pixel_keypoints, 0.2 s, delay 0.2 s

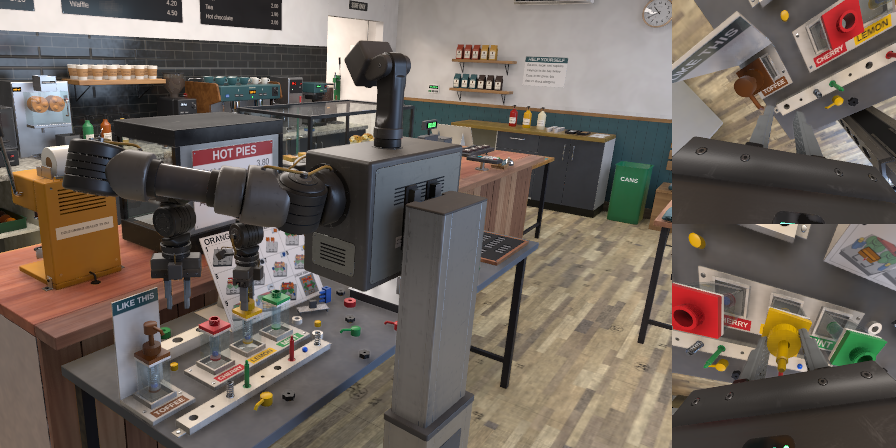R -256 226 1618, -4 96 29, 16 -28 95, 41. L -377 188 1343, -4 96 29, 98 -1 18, 28. Base. Camera 856, 3 -96 -29

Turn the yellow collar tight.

R410557500402618511419613489 L341546500 B500500500
